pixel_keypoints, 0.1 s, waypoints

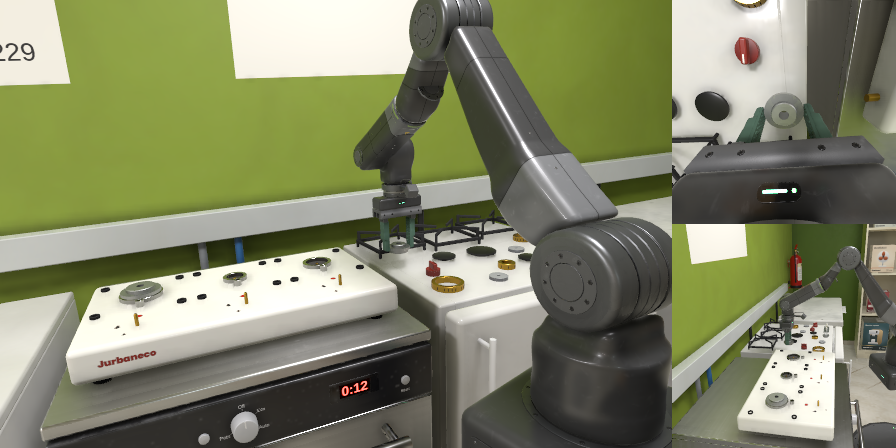R 154 49 1083, 7 97 23, -93 14 -33, 55. Base. Camera 1215, -7 -97 -23

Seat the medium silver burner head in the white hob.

R552447482565517481541523484 B501500500
